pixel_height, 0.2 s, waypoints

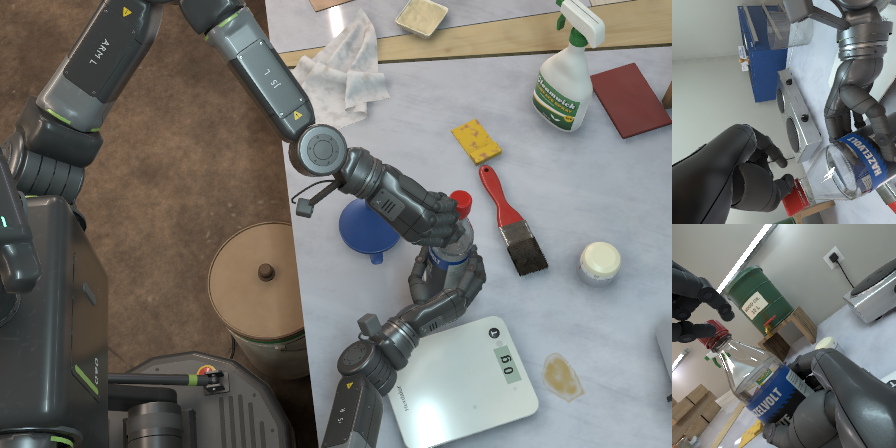R 96 1119 521, 13 10 99, 98 -16 -12, 56, tips 17 18 124, 20 91 126, 4 87 125, -13 85 122, -27 85 110. L 95 992 523, 74 59 32, -40 0 92, 0, tips 16 -48 122, 15 -74 125, 6 -44 74, -10 -40 66, -21 -38 60. Camera 1231, -6 89 46, 100 7 0

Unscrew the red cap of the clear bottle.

R444254112500500500485t500557470i500465496m502472493r500492500l500502499 L448215239500500500500t499503502i500502500m500500500r500500500l500500500
